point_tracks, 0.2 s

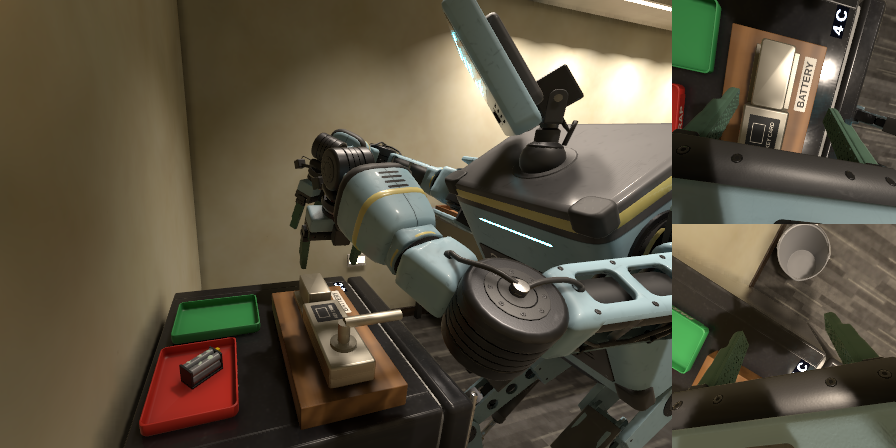R -89 -12 895, -35 85 40, 47 -22 86, 86. L -14 72 649, -16 79 60, 95 -3 30, 95. Base. Camera 413, 4 -96 -28
0: (317.3, 180.4, 0.846)
1: (292.4, 223.1, 0.849)
2: (313.3, 215.1, 0.941)
10: (338.0, 210.9, 0.578)
11: (354.4, 256.7, 0.667)
12: (300.3, 260.6, 0.632)
base: (0.000, 0.000, 0.000)

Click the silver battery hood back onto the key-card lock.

0: (317.3, 180.4, 0.846)
1: (292.4, 223.1, 0.849)
2: (313.3, 215.1, 0.940)
10: (355.9, 200.6, 0.546)
11: (372.1, 249.8, 0.636)
12: (314.1, 254.0, 0.600)
